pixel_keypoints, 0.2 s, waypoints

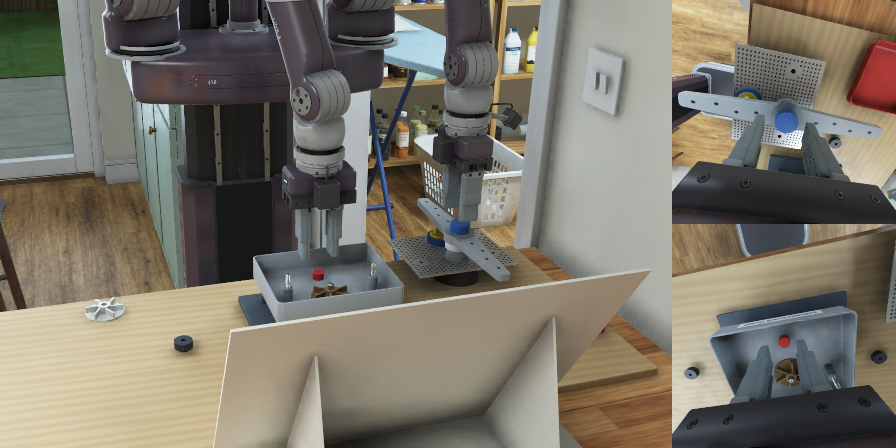R -25 34 1231, -2 92 40, 95 -11 29, 32. L 193 -27 1331, -1 92 39, 32 38 -87, 48. Base. Camera 1519, 2 -92 -40

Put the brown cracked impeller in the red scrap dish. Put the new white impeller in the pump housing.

R469385488451508489485502488 L620366492629492488601463497 B500500500
